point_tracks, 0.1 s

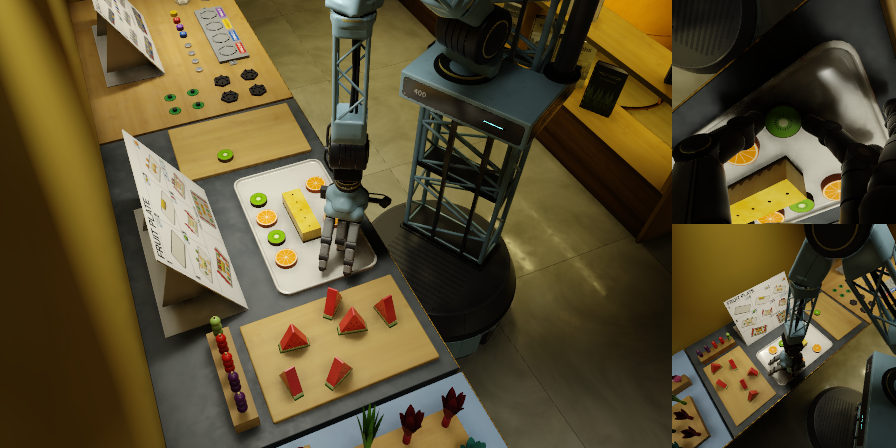R 26 27 1439, -1 67 74, -25 72 -65, 42, tips 0 -34 176, 30 113 165, 0 31 178, -30 113 166. Base. Camera 1129, 0 -66 -75
0: (346.4, 200.4, 1.350)
1: (348.3, 224.8, 1.459)
2: (342.4, 242.8, 1.419)
3: (0.000, -0.034, 0.176)
4: (0.030, 0.113, 0.165)
5: (0.000, 0.031, 0.178)
6: (-0.030, 0.113, 0.166)
base: (0.000, 0.000, 0.000)

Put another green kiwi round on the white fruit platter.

0: (346.2, 200.3, 1.351)
1: (348.2, 224.8, 1.460)
2: (342.2, 242.8, 1.419)
3: (0.000, -0.035, 0.176)
4: (0.030, 0.112, 0.165)
5: (0.000, 0.032, 0.178)
base: (0.000, 0.000, -0.001)
